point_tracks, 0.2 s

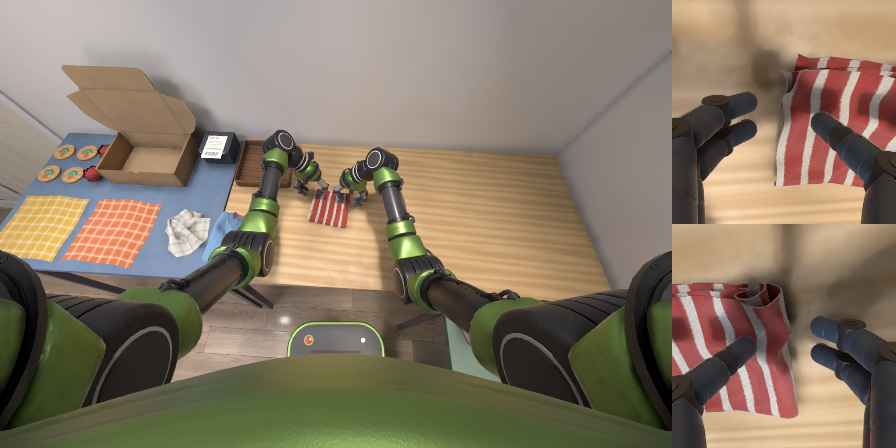R 51 -90 935, -6 45 89, 98 19 -4, 40, tips 0 -30 145, 12 28 147, -12 28 146. L -86 -120 940, 7 45 89, 98 15 -15, 40, tips 0 29 145, 12 -28 147, -12 -28 147. Base. Head 0 63. Camera 829, 0 -45 -89
0: (352.6, 179.0, 0.828)
1: (340.7, 197.1, 0.936)
2: (356.7, 200.2, 0.934)
3: (0.000, -0.030, 0.145)
4: (0.012, 0.028, 0.147)
5: (-0.012, 0.028, 0.146)
10: (306.5, 170.1, 0.833)
11: (319.8, 191.6, 0.935)
12: (304.2, 189.6, 0.944)
13: (0.000, 0.029, 0.145)
14: (0.012, -0.028, 0.147)
15: (-0.012, -0.028, 0.147)
base: (0.000, 0.000, 0.000)
head: (0.001, 1.099)

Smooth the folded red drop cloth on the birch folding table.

0: (352.4, 181.2, 0.839)
1: (340.6, 198.8, 0.947)
2: (356.5, 201.9, 0.945)
3: (0.000, -0.029, 0.145)
5: (-0.012, 0.029, 0.146)
10: (306.4, 170.1, 0.833)
11: (319.7, 191.7, 0.936)
12: (304.1, 189.6, 0.944)
15: (-0.012, -0.028, 0.146)
